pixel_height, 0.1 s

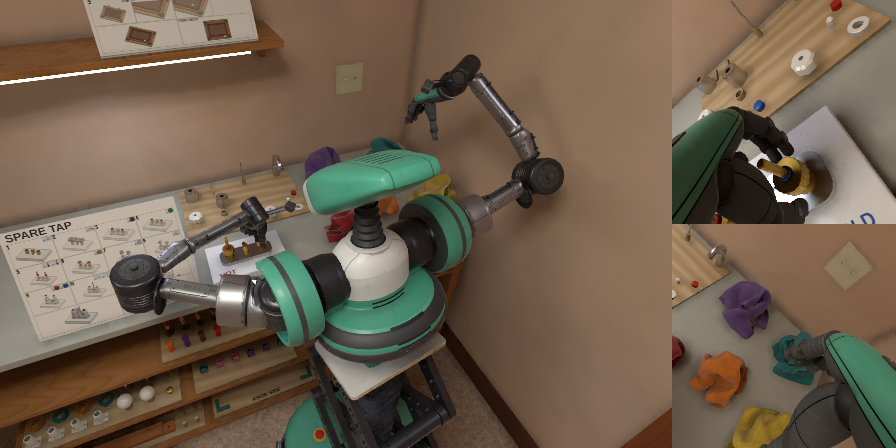R 251 533 1044, 0 100 0, -51 0 86, 96, tips 15 -12 123, 21 106 124, 4 106 125, -13 107 122, -28 104 102. L -238 841 893, 0 100 -1, 38 0 -93, 43, tips 15 -18 124, 23 -76 125, 6 -76 126, -10 -41 66, -22 -40 59. Base. Camera 920, 0 66 75, 100 0 0

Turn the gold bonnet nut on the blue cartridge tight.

R420127388t500500500 L259238079500444500499t500500500i500499500m499499500r500500500l501501501 B500500500
